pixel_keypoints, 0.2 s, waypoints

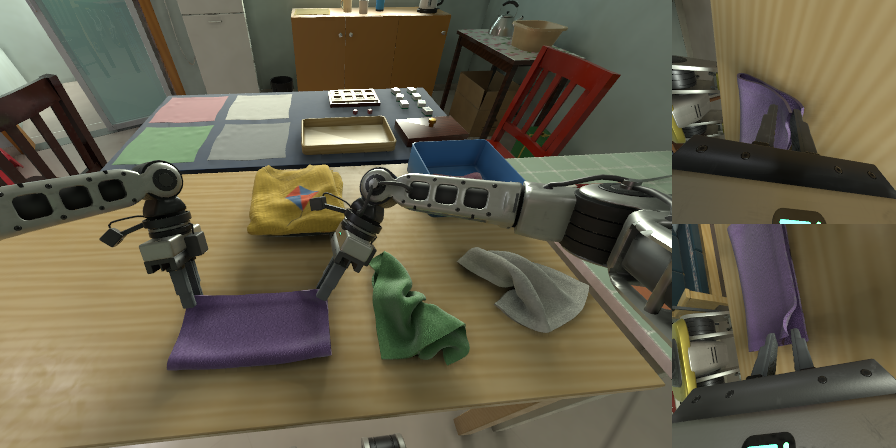R -22 119 493, -48 86 18, -7 -24 97, 20. L -259 131 484, 15 96 24, -7 -24 97, 20. Base. Head -6 46. Camera 1233, 0 -70 -72

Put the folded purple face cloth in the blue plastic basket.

R524501495492593489491577501 L335498494360586499348603488 B500500500
